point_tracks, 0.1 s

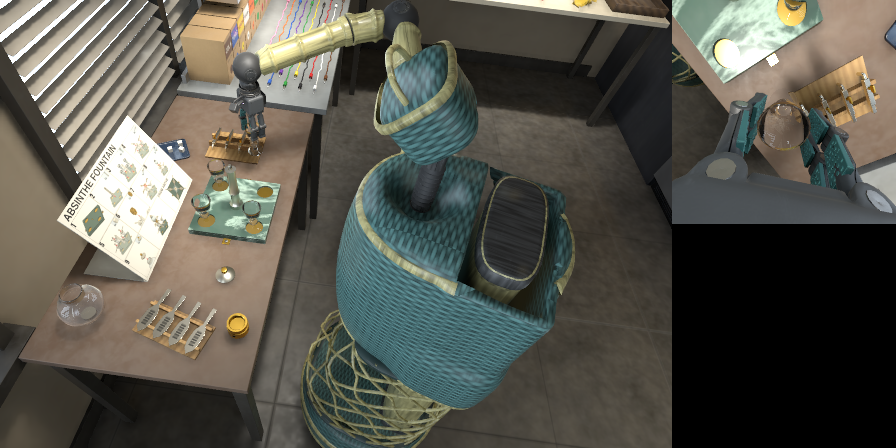R -283 -323 1412, -8 61 79, -60 -66 45, 55. Base. Camera 1869, 7 -62 -78
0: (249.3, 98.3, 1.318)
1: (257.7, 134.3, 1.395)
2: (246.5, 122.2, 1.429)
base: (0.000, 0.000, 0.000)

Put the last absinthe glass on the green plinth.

0: (252.8, 108.4, 1.287)
1: (260.9, 144.3, 1.365)
2: (250.2, 132.8, 1.396)
